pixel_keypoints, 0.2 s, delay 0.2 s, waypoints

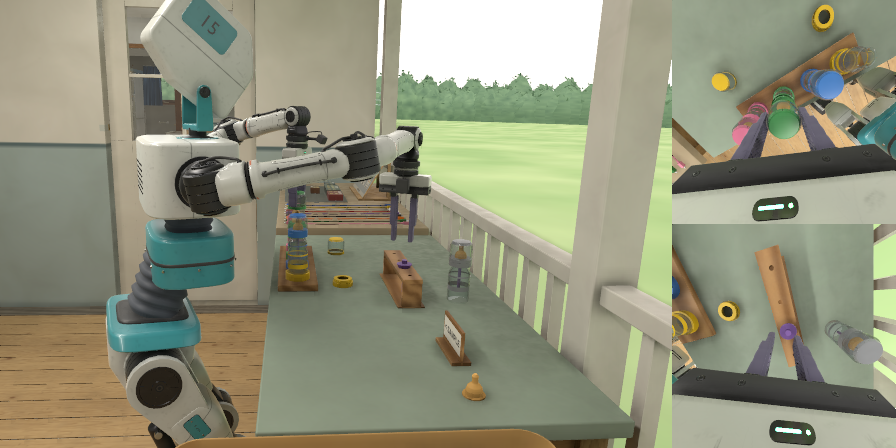R 177 33 1424, -3 98 21, 95 10 -30, 34. L -121 -71 1661, -2 98 21, -31 20 -93, 57. Base. Camera 493, 2 -98 -21

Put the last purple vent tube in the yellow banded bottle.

R571470501559534501579537500 L461407500457467503464462497 B500500500
